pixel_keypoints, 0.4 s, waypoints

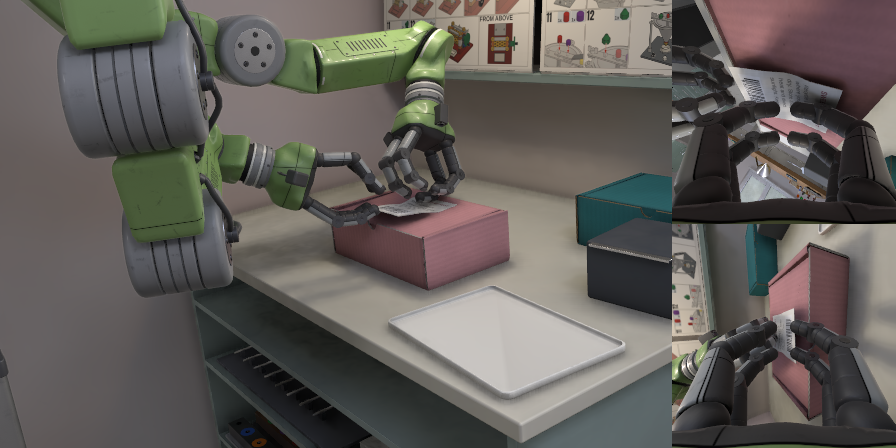R 47 -37 1065, 93 26 25, -27 96 4, 14, tips 18 -15 146, 18 15 147, -18 15 147, -18 -15 147. L 124 -39 1099, -7 93 -35, 83 25 49, 9, tips 19 13 131, 18 -12 131, -18 -12 130, -18 12 131. Base. Camera 1273, -12 -95 -29

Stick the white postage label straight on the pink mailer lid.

R453425502536440502529478502t500501500i500500500m500500500r500500500 L585362504590474504570463500t500508505i500500500m500500500r500501500 B500500500
